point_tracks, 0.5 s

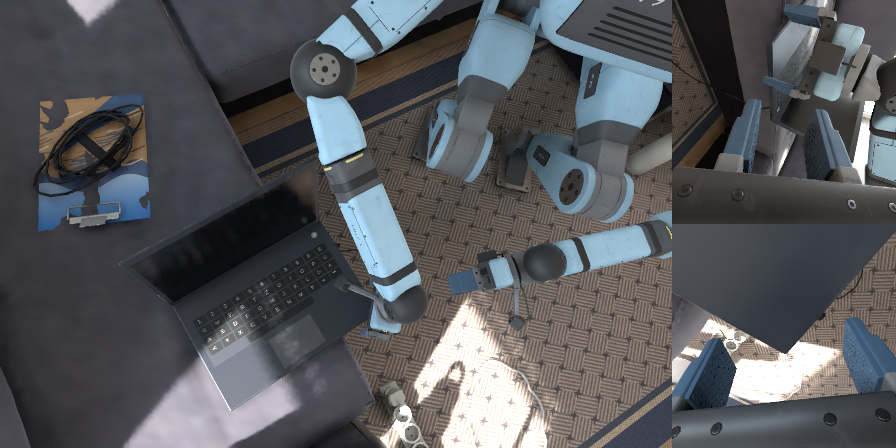R 82 179 915, -22 25 94, 21 -93 30, 94. L 243 123 882, -94 27 20, -26 -20 -95, 40. Camera 941, 11 -29 -95
0: (393.9, 303.2, 0.802)
1: (369.1, 335.1, 0.898)
2: (378.8, 281.5, 0.932)
10: (514.9, 268.8, 0.858)
11: (454.5, 282.7, 0.854)
12: (454.4, 284.7, 0.910)

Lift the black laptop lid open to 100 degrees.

0: (377.1, 300.1, 0.813)
1: (354.4, 332.1, 0.908)
2: (364.5, 279.3, 0.943)
10: (514.9, 268.9, 0.858)
11: (454.5, 282.7, 0.854)
12: (454.4, 284.7, 0.910)
